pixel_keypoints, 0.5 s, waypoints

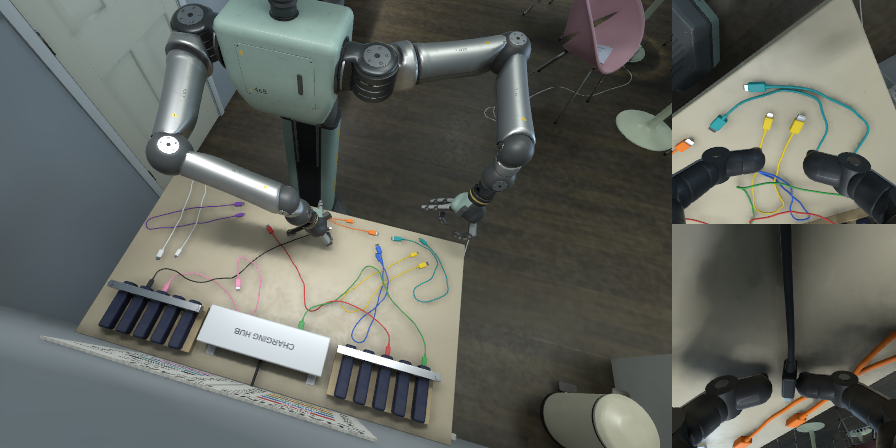R -32 23 1070, 32 24 92, -38 -86 36, 15, tips 0 -17 129, 23 100 132, 0 16 130, -23 103 129. L 348 17 946, -24 58 78, 59 72 -36, 24, tips 0 22 129, 23 -102 129, 0 -20 130, -23 -101 131. Base. Camera 966, 5 -46 -89

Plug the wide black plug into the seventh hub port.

R478499491492516493489507490t500500500i500504496m500500500r500500500 L633470500616515500606499500t500500500i500500500m500500500r500498498 B500500500
